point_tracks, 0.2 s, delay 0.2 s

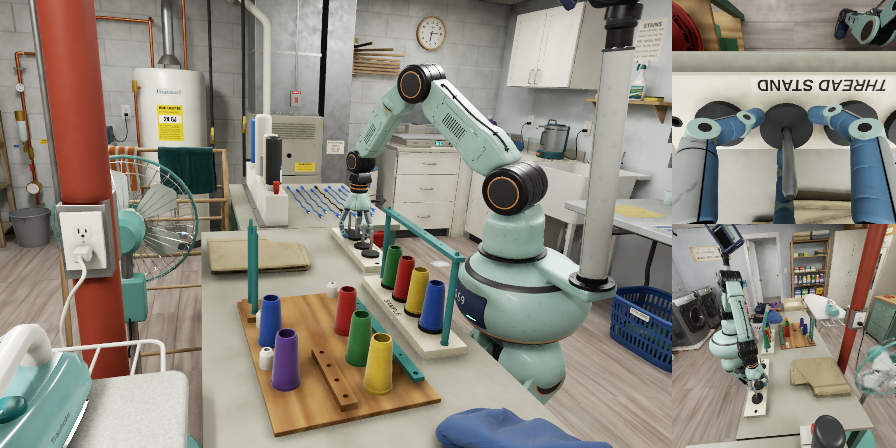R 69 34 1537, -5 96 29, -24 27 -93, 53, tips 0 -31 146, 31 19 147, -31 18 147. Base. Camera 525, 5 -95 -29
0: (357.3, 199.0, 1.502)
1: (357.0, 229.8, 1.571)
2: (352.9, 235.8, 1.503)
3: (0.000, -0.031, 0.146)
4: (0.031, 0.019, 0.147)
5: (-0.031, 0.018, 0.147)
base: (0.000, 0.000, 0.000)

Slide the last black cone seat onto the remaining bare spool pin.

0: (357.2, 201.0, 1.504)
1: (357.5, 231.3, 1.576)
2: (352.4, 238.0, 1.502)
3: (0.000, -0.035, 0.147)
4: (0.035, 0.021, 0.147)
5: (-0.034, 0.020, 0.147)
